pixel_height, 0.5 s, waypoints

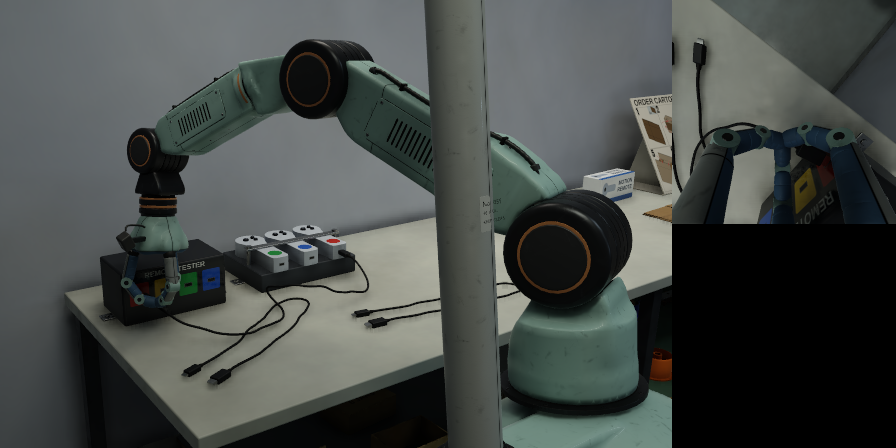R -285 475 1111, -2 98 -20, -66 14 74, 0, tips 0 -6 133, 7 1 133, -6 2 133. Base. Camera 525, 0 29 96, 100 -1 0

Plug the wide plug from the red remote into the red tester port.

R153305050499508501532t500523476i469485461m530485462 B500500500
